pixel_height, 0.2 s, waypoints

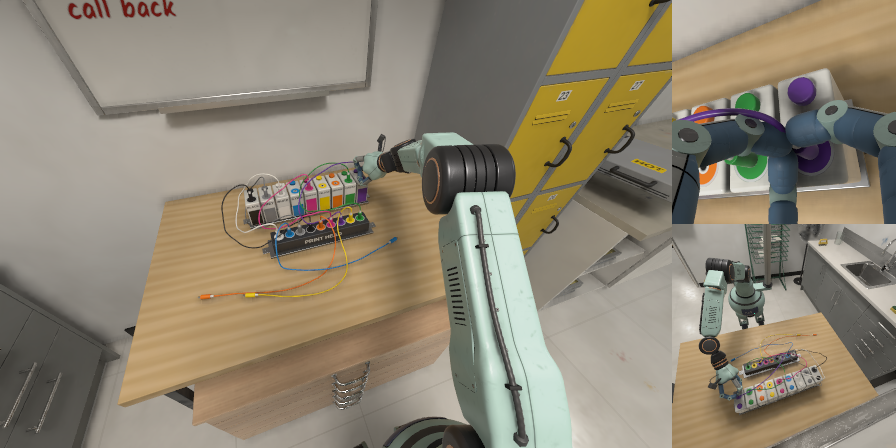R 85 506 802, -44 61 66, 69 70 -18, 2, tips 0 -3 133, 13 3 133, -9 5 130. Base. Camera 647, 0 70 72, 100 0 0

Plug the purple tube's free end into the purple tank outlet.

R358174121499500500498t500507496i490499495m501500500 B500500500
